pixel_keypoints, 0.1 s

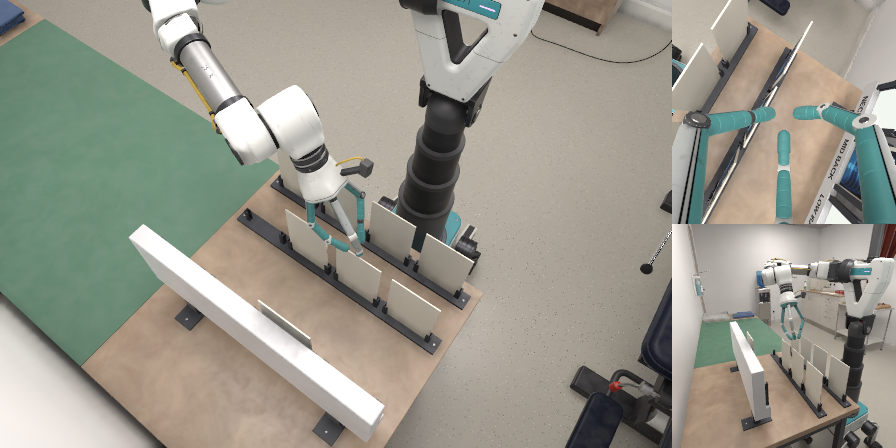R 35 39 951, 36 69 63, -59 69 -42, 23, tips 0 -18 199, 16 9 200, -16 9 199. Base. Camera 1103, 0 -51 -86

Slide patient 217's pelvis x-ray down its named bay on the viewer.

R492464556526521540515542543t500499500i500500500m500500500 B500500500
